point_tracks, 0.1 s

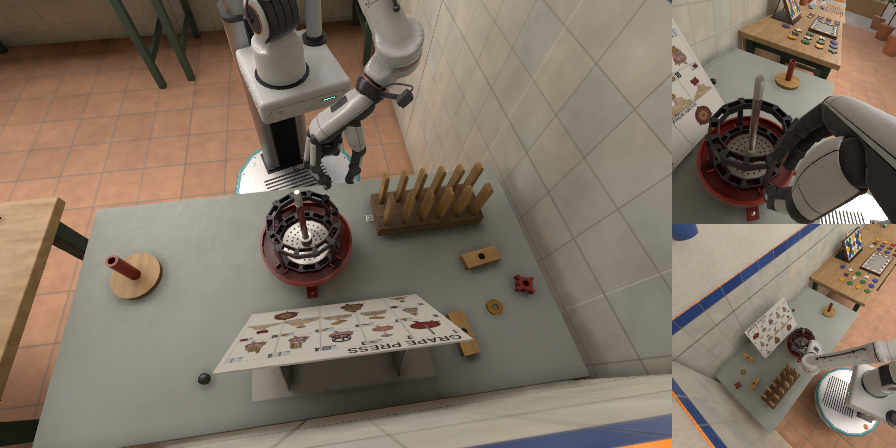R 4 -108 736, 6 75 66, -99 12 -4, 32, tips 22 39 177, 33 93 178, 9 91 178, -14 57 93, -30 55 85. Base. Camera 806, 0 -48 -88
0: (333.2, 128.2, 0.657)
1: (347.5, 175.6, 0.737)
2: (325.6, 178.1, 0.735)
3: (0.022, 0.039, 0.177)
4: (0.033, 0.093, 0.178)
5: (0.009, 0.091, 0.178)
6: (-0.014, 0.057, 0.093)
7: (-0.030, 0.055, 0.085)
base: (0.000, 0.000, 0.000)

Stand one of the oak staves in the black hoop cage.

0: (344.1, 127.1, 0.660)
1: (356.3, 173.8, 0.742)
2: (336.3, 176.2, 0.740)
3: (0.022, 0.041, 0.176)
4: (0.033, 0.090, 0.178)
5: (0.009, 0.089, 0.178)
